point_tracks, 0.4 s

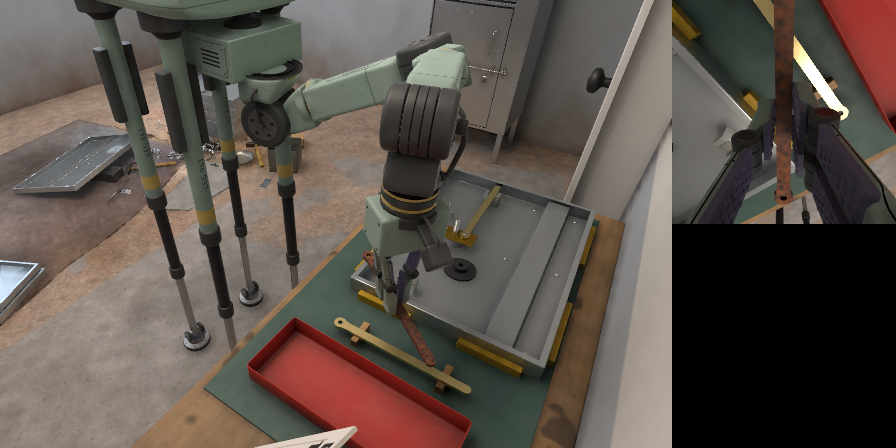R 79 91 580, -2 78 62, -94 19 -27, 11. Base. Camera 1346, 1 -79 -61
0: (404.3, 220.3, 0.506)
1: (404.4, 288.2, 0.584)
2: (383.1, 293.7, 0.576)
base: (0.000, 0.000, 0.000)

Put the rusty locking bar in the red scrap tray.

0: (370.7, 278.0, 0.442)
1: (369.8, 344.2, 0.522)
2: (359.4, 354.9, 0.510)
